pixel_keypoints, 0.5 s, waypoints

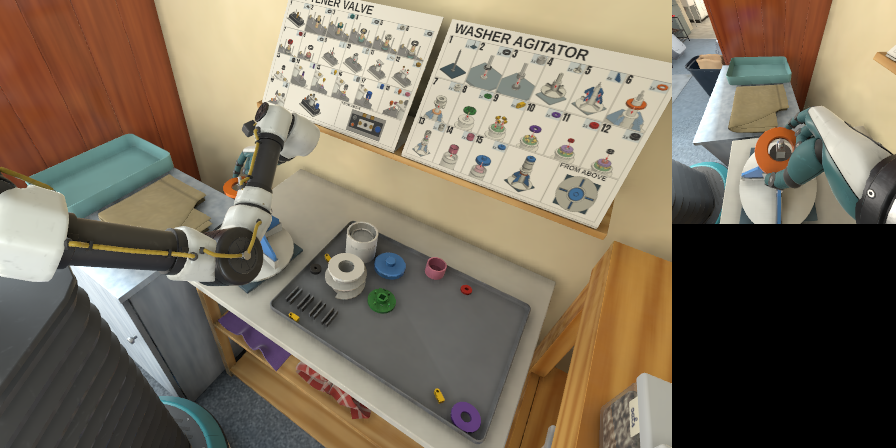R -234 -97 925, -48 80 36, -49 -59 64, 53, tips 15 1 125, 14 93 125, 6 44 63, -10 43 56, -22 41 51. Base. Camera 820, 3 -73 -68

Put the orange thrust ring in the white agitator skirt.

R427385508411456514404438503t500514501i501487501m500500500r500500500l500500501 B500500500
